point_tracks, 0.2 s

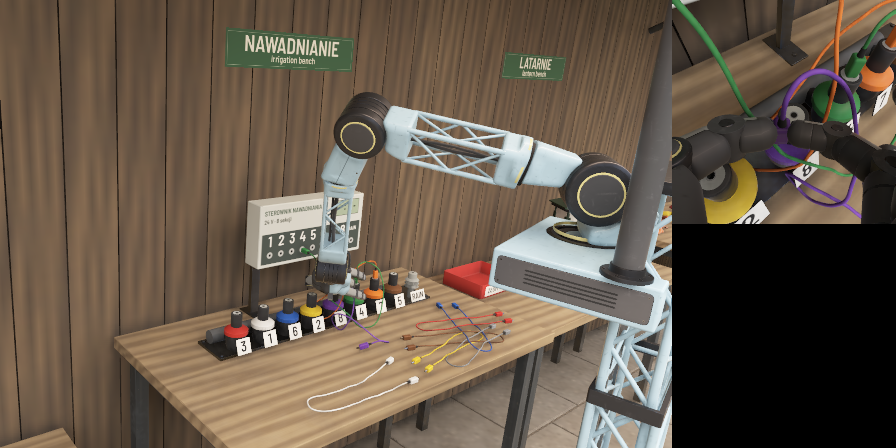R -15 189 1977, -1 25 97, 100 6 0, 7, tips 0 -18 157, 30 96 176, 0 13 159, -30 99 175. Camera 868, 8 -96 -28
0: (330.4, 277.2, 1.861)
1: (326.0, 283.6, 1.977)
2: (334.6, 284.1, 1.977)
3: (0.000, -0.018, 0.157)
4: (0.030, 0.096, 0.176)
5: (0.000, 0.013, 0.159)
6: (-0.030, 0.099, 0.175)

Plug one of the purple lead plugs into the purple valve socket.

0: (331.3, 272.9, 1.860)
1: (327.9, 279.7, 1.976)
2: (334.3, 280.0, 1.976)
3: (0.000, 0.000, 0.147)
5: (0.000, -0.015, 0.140)
